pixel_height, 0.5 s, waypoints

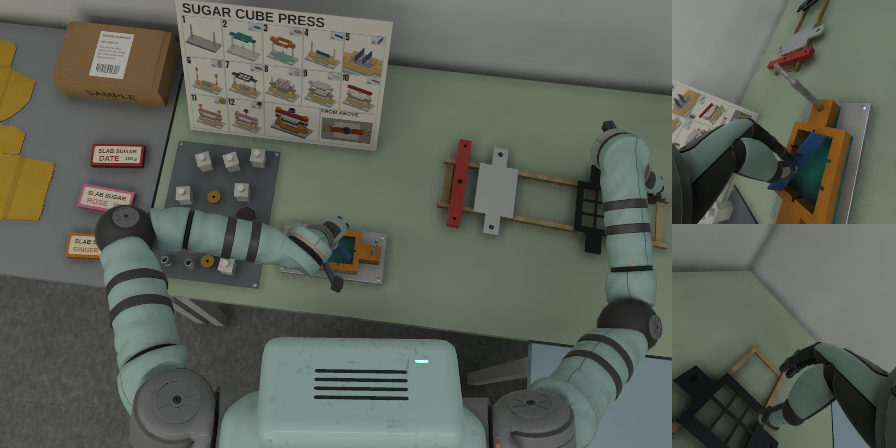R 577 1116 407, 0 100 0, 98 0 -19, 54, tips 13 6 105, 18 72 106, 4 73 105. L -12 1170 319, -14 99 -4, -56 -11 -82, 0, tips 14 -35 105, 14 -45 105, 5 -38 53. Base. Camera 1234, 0 96 29, 100 0 0

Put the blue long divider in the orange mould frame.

R628192119500500500499t500499500i500500500m500500500 L330243064502462504500t499492497i501511496m500500500 B500500500
